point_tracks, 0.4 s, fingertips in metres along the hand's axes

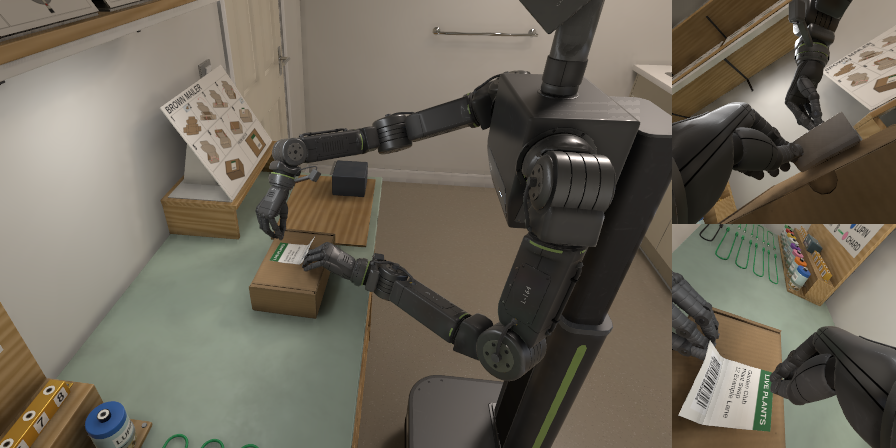R -137 26 1060, 12 86 49, -59 46 -67, 0, tips 12 35 104, 18 42 106, 3 41 105, -10 42 102, -24 44 92. L -65 83 1031, -84 18 51, 46 73 50, 0, tips 25 -41 103, 17 -39 104, 4 -36 104, -10 -38 102, -23 -40 92. Base. Camera 1599, -1 -83 -56
0: (269.3, 189.3, 1.001)
1: (281.5, 231.7, 1.066)
2: (276.1, 235.6, 1.053)
3 thumb: (0.012, 0.035, 0.104)
4 index: (0.018, 0.042, 0.106)
5 middle: (0.003, 0.041, 0.105)
6 ring: (-0.010, 0.042, 0.102)
7 little: (-0.024, 0.044, 0.092)
10: (351.0, 250.5, 0.970)
11: (309.6, 260.7, 1.036)
12: (305.5, 254.9, 1.026)
13 thumb: (0.025, -0.041, 0.103)
14 index: (0.017, -0.039, 0.104)
15 middle: (0.004, -0.036, 0.104)
16 ring: (-0.010, -0.038, 0.102)
17 little: (-0.023, -0.040, 0.092)
base: (0.000, 0.000, 0.000)

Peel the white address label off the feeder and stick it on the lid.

0: (269.1, 189.3, 1.001)
1: (281.4, 231.7, 1.066)
2: (275.8, 235.6, 1.052)
3 thumb: (0.013, 0.038, 0.103)
4 index: (0.018, 0.039, 0.104)
10: (351.0, 250.5, 0.969)
11: (309.6, 260.7, 1.036)
12: (305.5, 254.9, 1.026)
13 thumb: (0.014, -0.041, 0.103)
14 index: (0.017, -0.038, 0.104)
